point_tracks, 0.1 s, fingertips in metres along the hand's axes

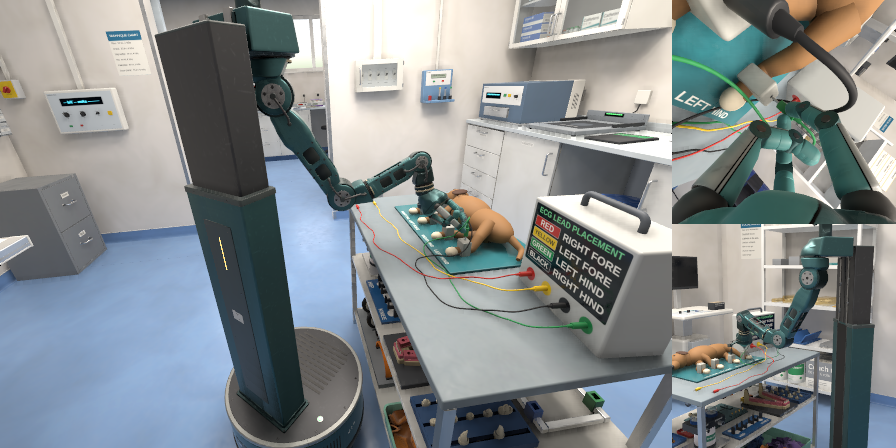R 382 14 935, 64 71 -30, 36 -62 -70, 17, tips 0 29 104, 9 5 155, -9 5 154. Base. Camera 518, -5 -91 -42
0: (431.0, 200.5, 0.970)
1: (456.0, 231.1, 0.948)
2: (463.8, 223.7, 0.922)
3 thumb: (0.000, 0.029, 0.104)
4 index: (0.009, 0.005, 0.155)
5 middle: (-0.009, 0.005, 0.154)
base: (0.000, 0.000, 0.000)

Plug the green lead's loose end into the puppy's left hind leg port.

0: (431.1, 201.1, 0.971)
1: (456.3, 231.4, 0.948)
2: (463.5, 224.6, 0.924)
4 index: (-0.007, -0.004, 0.145)
5 middle: (0.007, -0.005, 0.144)
